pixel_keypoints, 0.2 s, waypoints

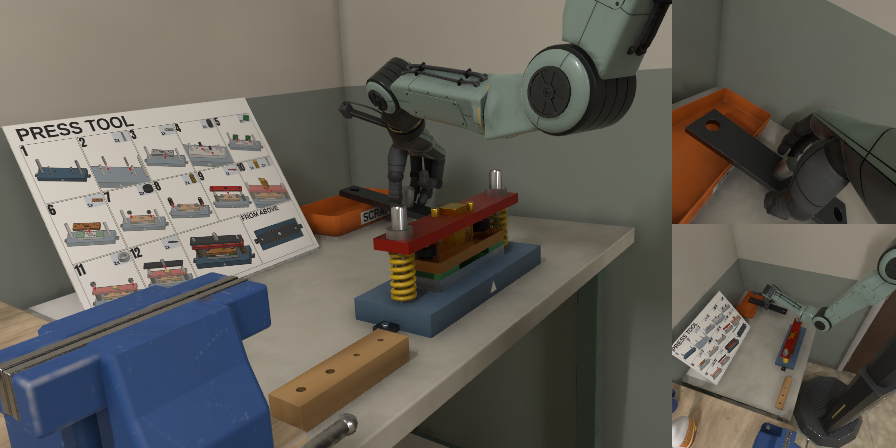R 135 -45 1193, -6 93 37, 60 -26 76, 57, tips 19 18 149, 31 94 150, 8 94 150, -13 48 80. Base. Camera 306, -8 -97 -24

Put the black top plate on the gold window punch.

R576387506557486504579471508t500500500i500500500m500500500r500500500 B500500500
